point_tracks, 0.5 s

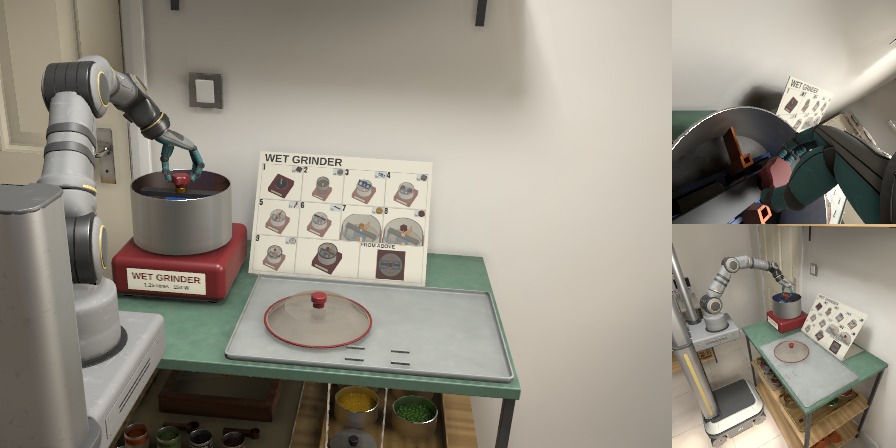R -343 -106 1483, -6 93 35, 92 -9 38, 38, tips 11 12 105, 20 64 105, 5 63 105. Base. Camera 1506, 4 -93 -37
0: (178.9, 121.9, 1.440)
1: (167.0, 176.1, 1.472)
2: (193.5, 174.5, 1.494)
3: (0.011, 0.012, 0.105)
4: (0.020, 0.064, 0.105)
5: (0.005, 0.063, 0.105)
base: (0.000, 0.000, 0.000)

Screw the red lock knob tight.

0: (177.2, 122.2, 1.438)
1: (175.9, 179.9, 1.450)
2: (182.2, 171.6, 1.510)
3: (0.012, 0.011, 0.105)
4: (0.020, 0.067, 0.105)
5: (0.005, 0.068, 0.105)
